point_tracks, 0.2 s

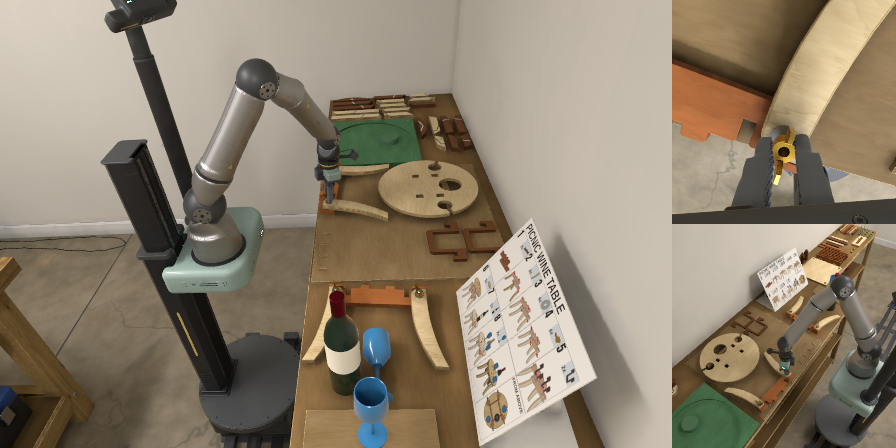R -24 -98 1505, 0 77 63, 35 59 -72, 16. Base. Camera 929, -8 -78 -62
0: (327.7, 164.2, 1.429)
1: (326.3, 191.5, 1.518)
2: (329.8, 197.2, 1.492)
base: (0.000, 0.000, 0.000)

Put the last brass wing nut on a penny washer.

0: (327.6, 165.4, 1.432)
1: (326.9, 193.8, 1.516)
2: (328.9, 197.0, 1.501)
